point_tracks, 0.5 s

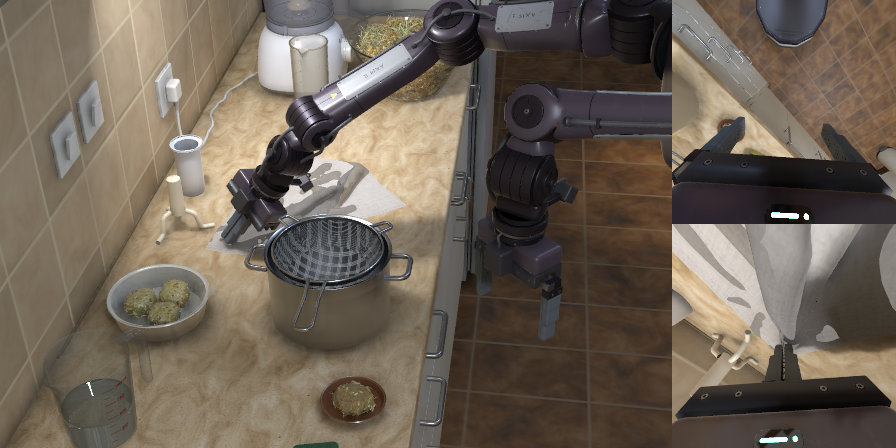R -194 20 1946, -55 67 51, 55 74 -39, 2. L 238 110 1414, 4 82 56, 57 44 -69, 110. Camera 2029, -4 -82 -56
0: (262.8, 189.4, 1.885)
1: (226.3, 229.6, 1.950)
2: (232.3, 238.5, 1.942)
10: (518.3, 231.9, 1.346)
11: (548.1, 330.8, 1.369)
12: (481.0, 282.2, 1.459)

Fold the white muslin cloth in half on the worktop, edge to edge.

0: (261.5, 188.1, 1.890)
1: (224.1, 225.3, 1.960)
2: (231.5, 240.0, 1.941)
10: (518.4, 232.0, 1.346)
11: (548.1, 330.9, 1.369)
12: (481.0, 282.3, 1.459)
